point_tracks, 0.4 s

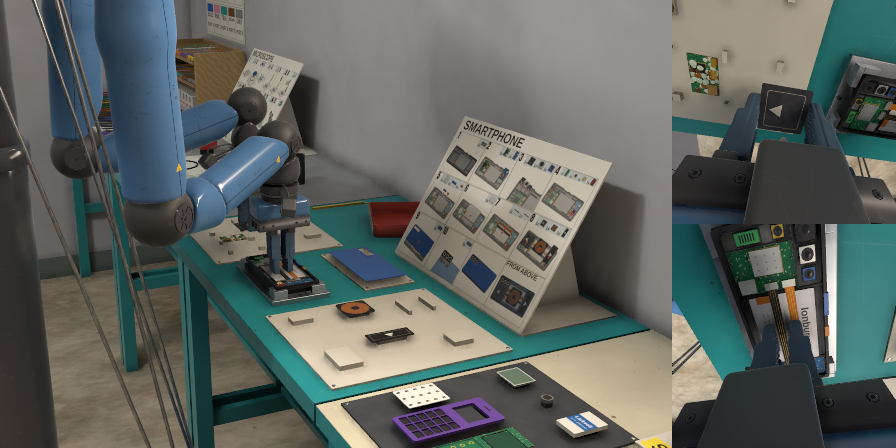R -98 72 1566, 0 95 31, 91 -13 39, 14. L -167 -6 1711, 0 95 30, 41 28 -87, 47. Base. Camera 585, 0 -95 -31
0: (278.5, 199.0, 1.529)
1: (271.3, 264.9, 1.559)
2: (288.9, 262.1, 1.573)
10: (247.6, 159.8, 1.675)
11: (255.1, 224.6, 1.682)
12: (243.7, 215.1, 1.740)
base: (0.000, 0.000, 0.000)

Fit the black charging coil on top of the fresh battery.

0: (290.5, 192.8, 1.503)
1: (269.3, 259.3, 1.536)
2: (313.6, 257.7, 1.544)
10: (247.9, 159.6, 1.675)
11: (255.2, 224.1, 1.683)
12: (244.3, 215.0, 1.739)
